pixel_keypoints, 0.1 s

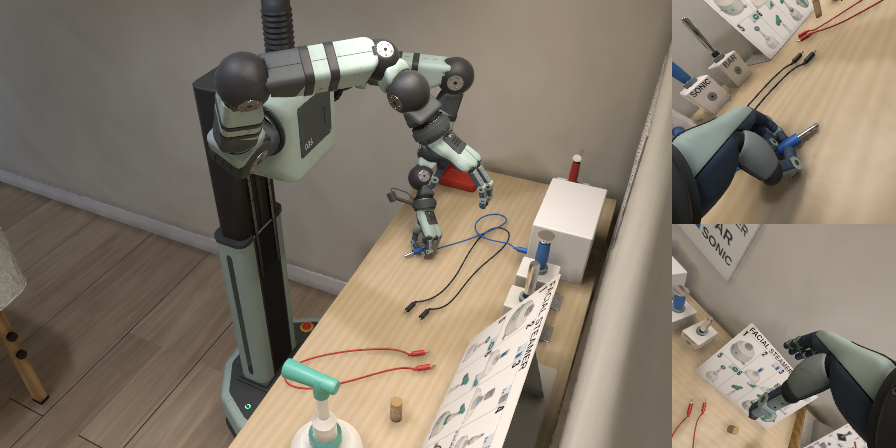R 217 -59 1079, 4 79 61, 88 26 -39, 81, tips 13 -10 103, 18 89 104, 3 90 105, -11 90 102. L 222 77 1638, -24 85 46, -49 -52 70, 3, tips 15 -27 90, 15 -48 91, 6 -36 62, -8 -34 55. Base. Camera 1073, -4 -79 -61

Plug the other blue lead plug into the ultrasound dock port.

R627359500594439500648459500 L596474491581530490584535493t503478486i505519485m500500497r500500497
